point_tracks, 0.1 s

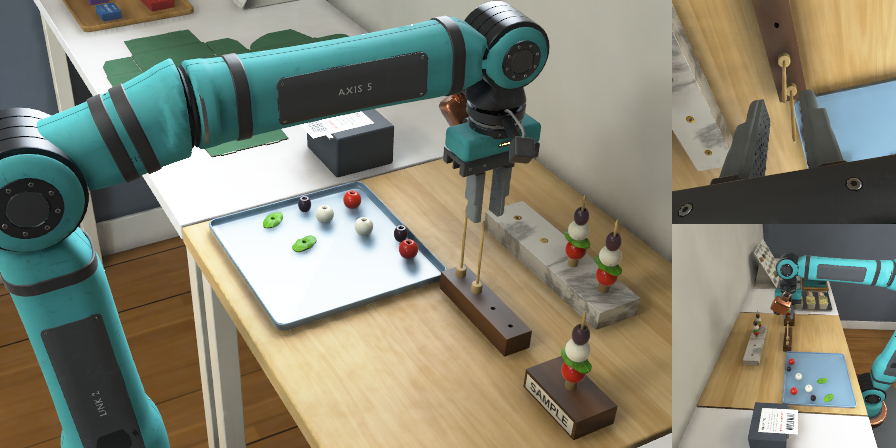R 192 -20 1206, 0 83 56, -90 25 -37, 24. Camera 834, 0 -82 -57
0: (493.2, 124.4, 1.138)
1: (498.8, 202.9, 1.214)
2: (470.1, 211.4, 1.198)

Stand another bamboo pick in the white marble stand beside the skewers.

0: (490.6, 150.2, 1.158)
1: (496.2, 225.9, 1.234)
2: (467.9, 234.5, 1.218)
